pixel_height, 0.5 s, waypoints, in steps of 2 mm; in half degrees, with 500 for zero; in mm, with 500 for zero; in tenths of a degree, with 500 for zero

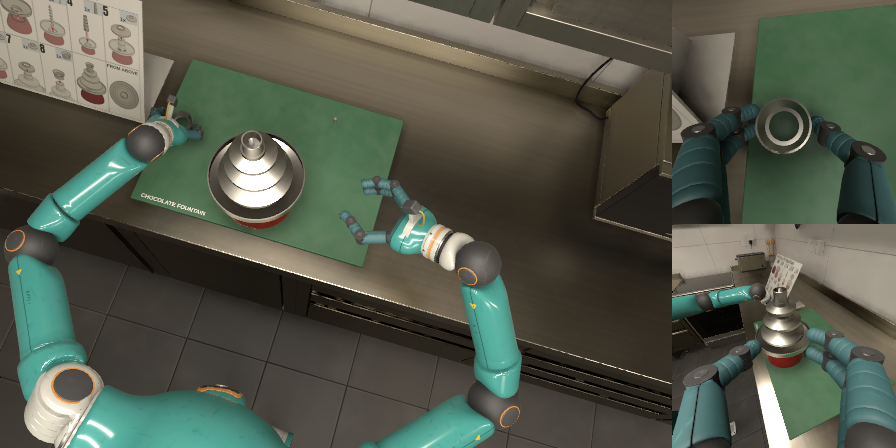R 112 915 357, -76 34 55, 59 0 81, 50, tips 0 -34 145, 12 33 147, -12 33 146. L -277 1207 664, 10 77 63, 94 13 -31, 54, tips 0 37 146, 12 -35 146, -12 -34 147. Base. Camera 2090, 7 94 33, 100 -8 0

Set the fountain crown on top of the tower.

R358202588499500500500t500500500i500501500m500500500 L180121441500501500477t500490500i500498500m500510500 B501500500
